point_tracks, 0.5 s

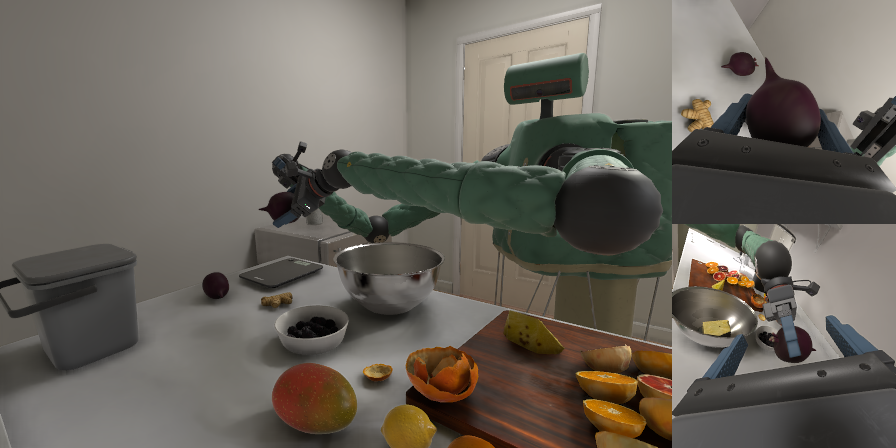R -104 -122 1024, 29 30 -91, -70 -58 -41, 110. L -138 -37 956, -72 42 55, 10 -73 68, 85. Camera 1283, -5 -98 -20
0: (289.5, 171.0, 1.133)
1: (314.4, 193.0, 1.050)
2: (279.1, 163.3, 0.997)
10: (313.8, 186.6, 0.890)
11: (285.2, 194.9, 0.992)
12: (277.3, 223.4, 0.920)

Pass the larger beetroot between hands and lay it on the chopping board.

0: (284.5, 175.3, 1.100)
1: (313.8, 202.2, 1.040)
2: (289.9, 165.6, 0.968)
10: (349.6, 178.2, 0.866)
11: (319.9, 179.7, 0.973)
12: (309.8, 209.1, 0.918)
